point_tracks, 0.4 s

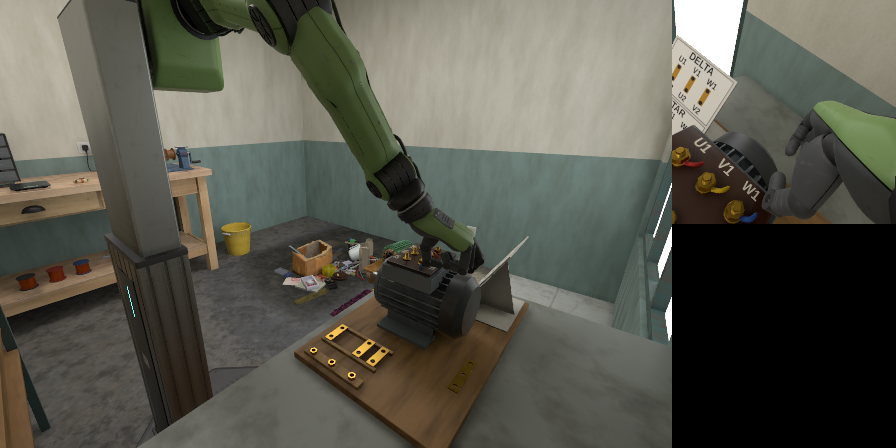R 216 93 589, 12 89 44, 90 9 -43, 14, tips 21 26 107, 17 67 108, 6 43 74, -10 40 66. Base. Camera 469, -1 -95 -32
0: (451.9, 214.9, 0.536)
1: (439.3, 270.3, 0.596)
2: (458.4, 273.2, 0.582)
3: (0.021, 0.026, 0.107)
4: (0.017, 0.067, 0.108)
5: (0.006, 0.043, 0.074)
6: (-0.010, 0.040, 0.066)
base: (0.000, 0.000, 0.000)

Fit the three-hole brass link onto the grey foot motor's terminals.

0: (489.8, 216.7, 0.452)
1: (466.5, 277.0, 0.520)
2: (487.9, 282.4, 0.505)
3: (0.017, 0.027, 0.107)
4: (0.017, 0.068, 0.108)
base: (0.000, 0.000, -0.002)
